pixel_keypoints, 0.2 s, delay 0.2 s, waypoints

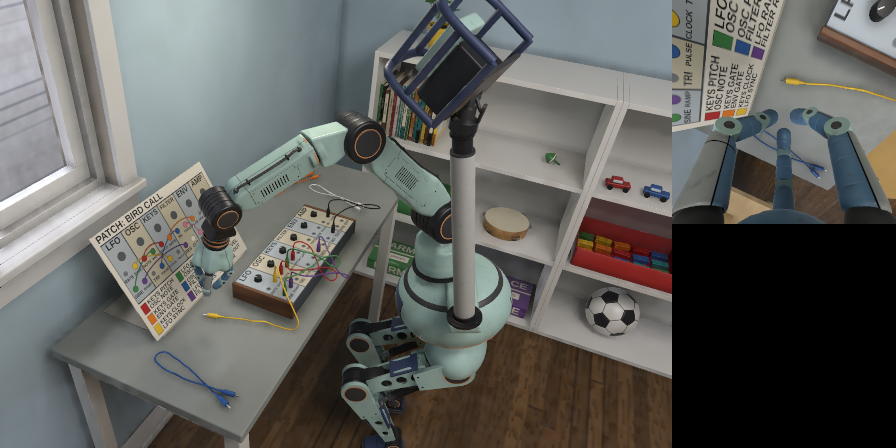R -307 150 1322, -24 73 64, 82 50 -26, 17, tips 0 -17 147, 15 8 147, -14 8 147. Base. Camera 1787, 7 -81 -58

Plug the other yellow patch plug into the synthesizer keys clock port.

R383552517368600508380607515i500500500m500500500 B500500500
